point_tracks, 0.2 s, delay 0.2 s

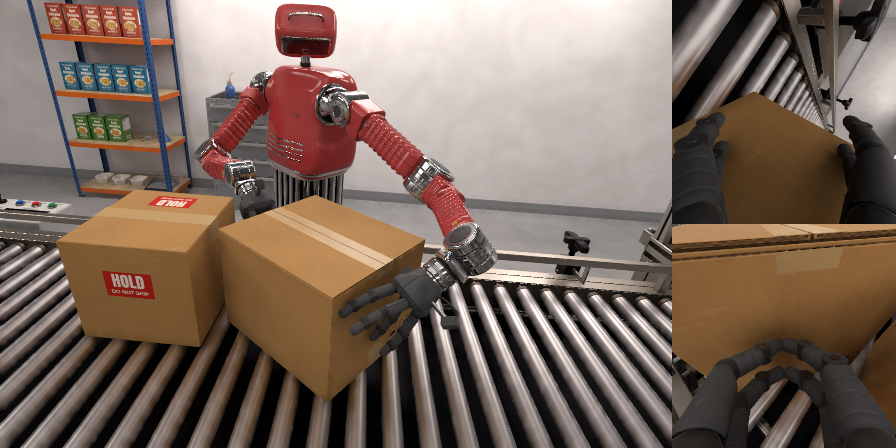R -159 39 988, 48 77 -42, -82 22 -53, 0, tips 18 -8 146, 18 5 146, -18 6 146, -18 -7 145. L 56 194 685, -78 63 1, -41 -50 -77, 126, tips 18 74 147, 18 -74 147, -18 -75 147, -18 74 146. Camera 622, 5 -90 -44
0: (255.1, 203.2, 1.039)
1: (276.7, 237.2, 0.994)
2: (269.7, 239.0, 0.983)
3: (0.018, -0.008, 0.146)
4: (0.018, 0.005, 0.146)
5: (-0.018, 0.006, 0.146)
6: (-0.018, -0.007, 0.145)
10: (418.3, 289.0, 0.684)
11: (350.6, 318.9, 0.629)
12: (379.2, 341.8, 0.741)
13: (0.018, 0.074, 0.147)
14: (0.018, -0.074, 0.147)
15: (-0.018, -0.075, 0.147)
16: (-0.018, 0.074, 0.146)

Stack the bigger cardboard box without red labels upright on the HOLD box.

0: (255.2, 204.5, 1.036)
1: (276.9, 238.6, 0.991)
2: (269.9, 240.5, 0.980)
3: (0.018, -0.006, 0.145)
4: (0.018, 0.001, 0.145)
5: (-0.018, 0.003, 0.144)
6: (-0.018, -0.003, 0.144)
10: (432.2, 280.2, 0.711)
11: (367.7, 306.9, 0.658)
12: (393.3, 331.5, 0.768)
15: (-0.018, -0.074, 0.147)
16: (-0.018, 0.072, 0.147)
